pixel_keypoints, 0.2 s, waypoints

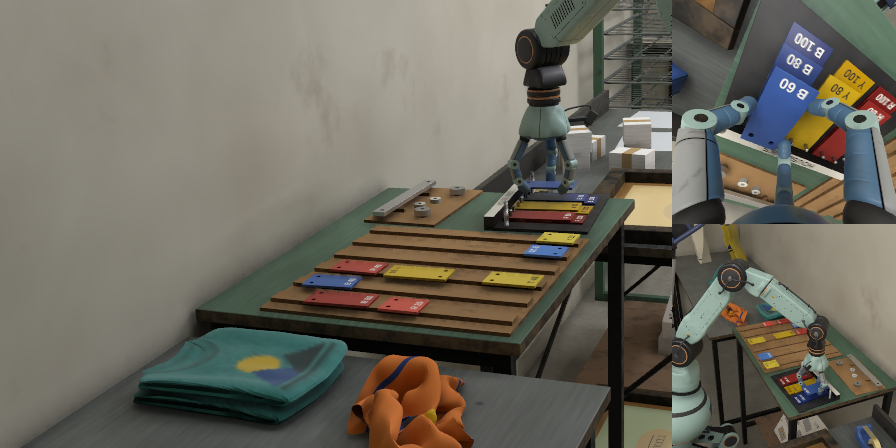R 388 -74 2069, 8 96 26, -36 27 -89, 63, tips 0 -42 147, 32 20 146, -33 20 146. Base. Camera 559, -7 -96 -27

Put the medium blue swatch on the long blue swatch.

R706345500711435497704448504t500506499i498496499m501496499 B500500500
